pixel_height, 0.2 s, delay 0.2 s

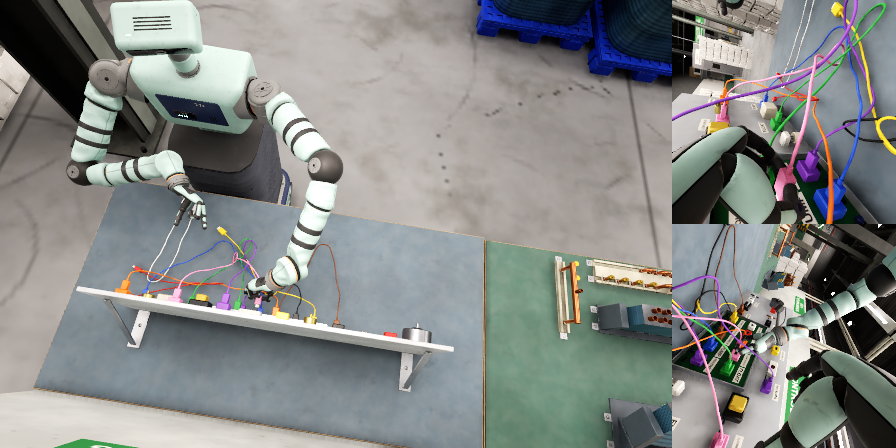R -368 1054 386, -10 30 -95, 94 -29 -19, 60, tips 13 -10 103, 13 88 104, 6 37 62. L -167 1154 181, -7 87 -49, 99 0 -15, 7, tips 14 -26 91, 15 -52 91, 5 -38 52. Base. Camera 1290, 6 93 35, 100 -6 0

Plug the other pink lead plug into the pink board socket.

R191224202510504531499t501501501i500501499m500500500 L258299137500500500493t501489495i502510494m500500500
